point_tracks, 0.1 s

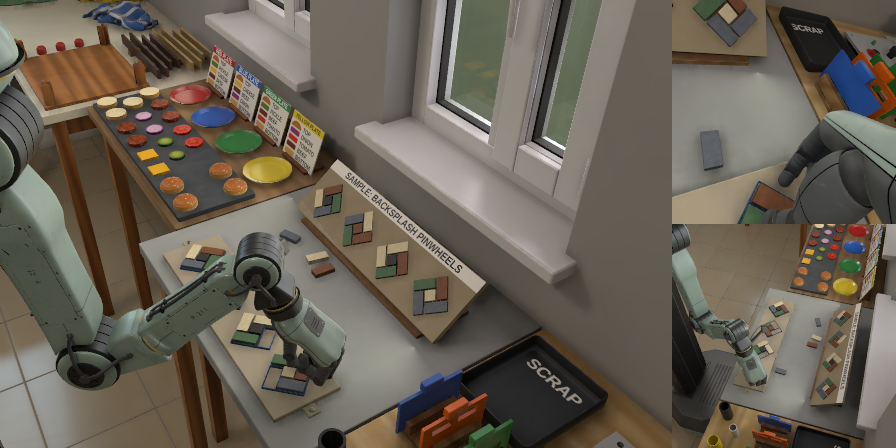R -52 246 1166, -25 68 69, 93 37 -4, 16, tips 20 32 149, 20 81 150, 8 53 89, -13 49 80. Base. Camera 930, 1 -80 -60
0: (321.4, 324.5, 1.084)
1: (295.9, 360.2, 1.167)
2: (315.0, 368.1, 1.166)
3: (0.020, 0.032, 0.149)
4: (0.020, 0.081, 0.150)
5: (0.008, 0.053, 0.089)
6: (-0.013, 0.049, 0.080)
base: (0.000, 0.000, 0.000)

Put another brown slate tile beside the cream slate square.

0: (321.6, 320.1, 1.078)
1: (295.5, 356.2, 1.161)
2: (315.2, 364.4, 1.160)
4: (0.019, 0.082, 0.151)
6: (-0.013, 0.048, 0.079)
